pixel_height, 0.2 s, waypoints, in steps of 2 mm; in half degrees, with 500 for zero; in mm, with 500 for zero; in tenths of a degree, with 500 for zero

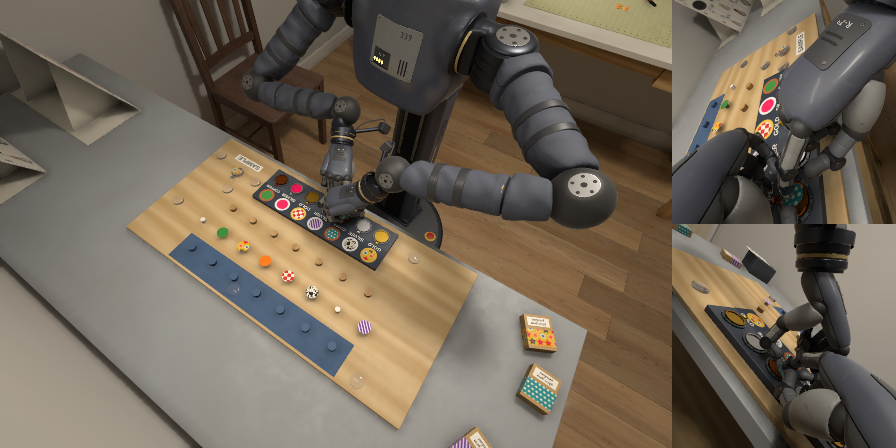R 18 747 564, -5 94 -34, -14 -34 -93, 0, tips 33 78 94, 29 110 121, 5 41 64, -10 37 58, -22 37 55. L 18 735 500, 1 100 0, 99 0 -17, 21, tips 17 -21 106, 17 -72 108, 6 -43 74, -9 -40 66, -21 -39 59. Base. Camera 1582, 0 84 54, 100 -1 0

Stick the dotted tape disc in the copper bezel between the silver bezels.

R340197417501499500500t500500500i500500500m500500501r500500501l501500501 L340215423500501500500t499500501i500500500m500500499r500500500l500500500 B500500500
